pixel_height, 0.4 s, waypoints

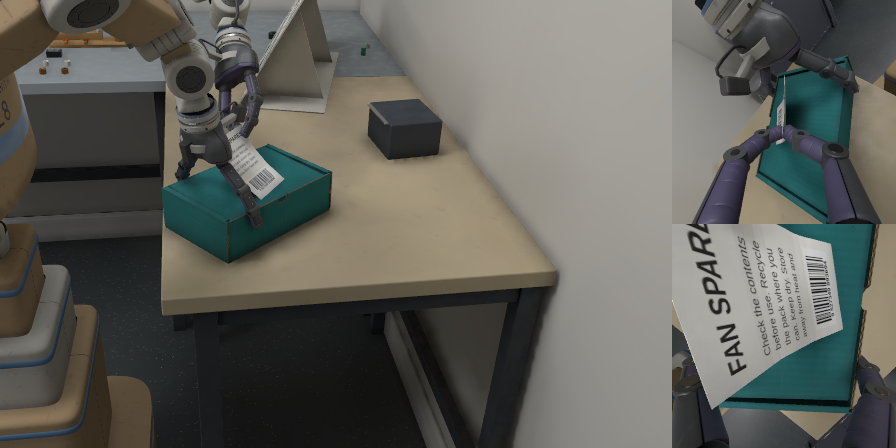R -156 579 1004, 13 98 16, 77 1 -64, 126, tips 0 -84 140, 0 83 141. L -128 494 1094, 17 61 -77, -72 61 33, 0, tips 0 5 144, 0 -6 146. Base. Camera 636, 2 52 85, 100 -5 0

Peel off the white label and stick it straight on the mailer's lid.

R219202057500501500500t500508504i500489505 L239128143488499474500t500482490i500529482 B500500500
